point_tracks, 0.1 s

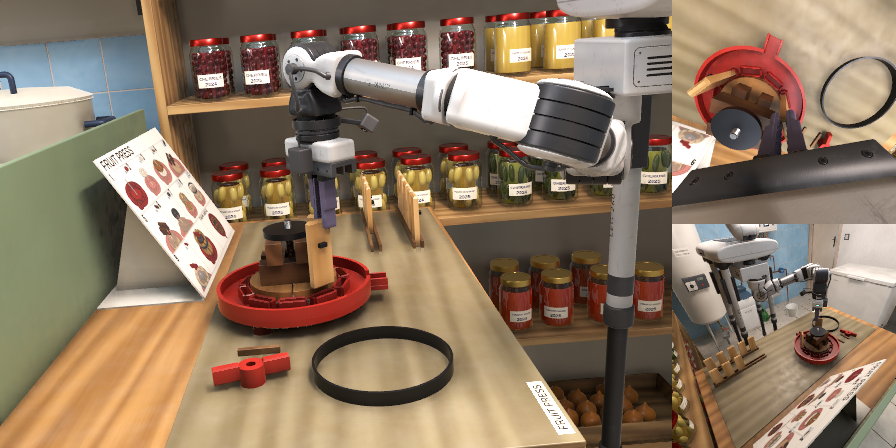R -16 -8 993, 8 96 28, 62 17 -76, 9. Base. Camera 432, -8 -96 -27
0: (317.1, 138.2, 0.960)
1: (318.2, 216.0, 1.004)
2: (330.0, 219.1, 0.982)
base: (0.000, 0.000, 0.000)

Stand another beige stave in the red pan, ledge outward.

0: (316.6, 138.7, 0.961)
1: (319.3, 216.9, 1.002)
2: (327.5, 219.1, 0.987)
